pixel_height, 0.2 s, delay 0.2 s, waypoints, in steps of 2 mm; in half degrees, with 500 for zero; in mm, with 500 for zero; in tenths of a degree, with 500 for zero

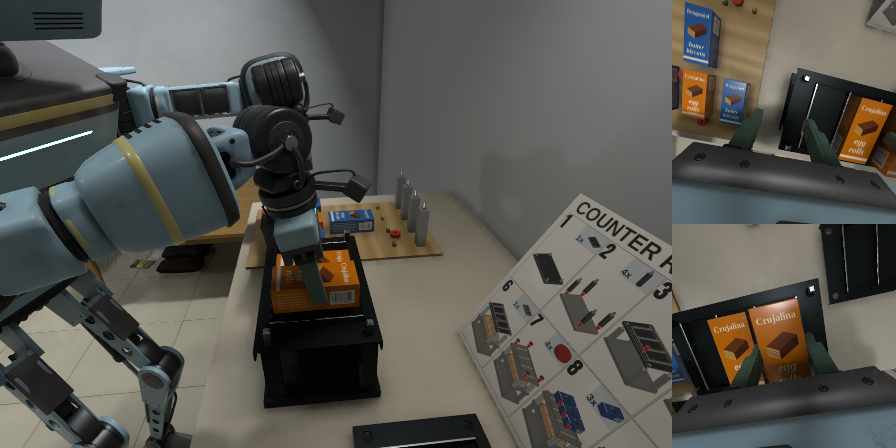R -33 310 400, 20 98 3, 11 1 -99, 55. L -55 282 617, 20 98 3, 10 1 -99, 58. Base. Camera 1307, -1 48 88, 100 2 0

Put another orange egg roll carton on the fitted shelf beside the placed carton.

R316283495499501499498 L308197512499500500500 B500500500
